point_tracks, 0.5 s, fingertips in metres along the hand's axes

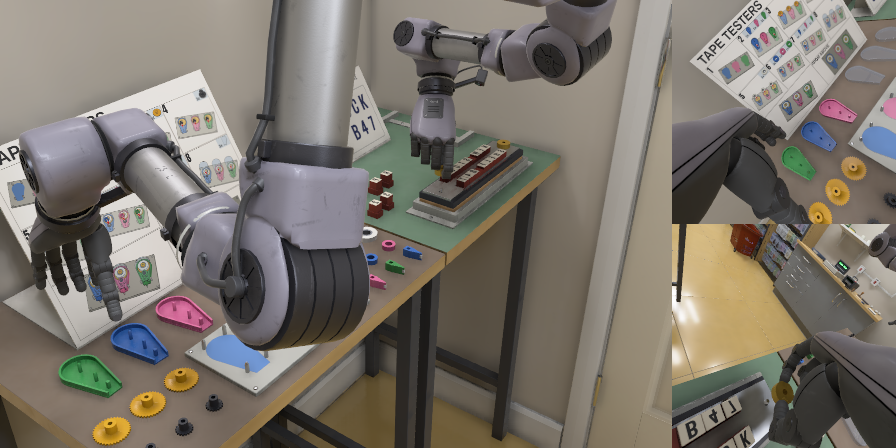R 187 -90 1373, 1 86 51, -11 51 -86, 12, tips 15 27 108, 22 62 110, 5 45 63, -12 43 55, -28 40 51. L -284 85 927, 15 91 38, 53 25 -81, 96, tips 15 12 123, 26 -105 124, 5 -106 125, -16 -106 122, -40 -102 103. Base. Camera 708, -2 -86 -51
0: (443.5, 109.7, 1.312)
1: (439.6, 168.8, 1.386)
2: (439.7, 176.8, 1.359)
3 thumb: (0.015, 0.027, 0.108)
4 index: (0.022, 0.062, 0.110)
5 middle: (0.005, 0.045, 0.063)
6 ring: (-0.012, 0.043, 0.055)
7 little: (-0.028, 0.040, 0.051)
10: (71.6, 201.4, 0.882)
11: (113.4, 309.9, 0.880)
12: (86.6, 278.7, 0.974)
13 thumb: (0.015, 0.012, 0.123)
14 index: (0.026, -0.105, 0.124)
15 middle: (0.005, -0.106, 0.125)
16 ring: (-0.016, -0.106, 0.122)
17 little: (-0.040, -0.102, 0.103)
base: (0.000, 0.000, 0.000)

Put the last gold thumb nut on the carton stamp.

0: (443.3, 114.8, 1.315)
1: (439.7, 174.7, 1.385)
2: (440.3, 179.9, 1.368)
3 thumb: (0.016, 0.031, 0.107)
4 index: (0.021, 0.056, 0.107)
10: (71.7, 201.4, 0.882)
11: (113.6, 309.9, 0.880)
12: (86.8, 278.7, 0.974)
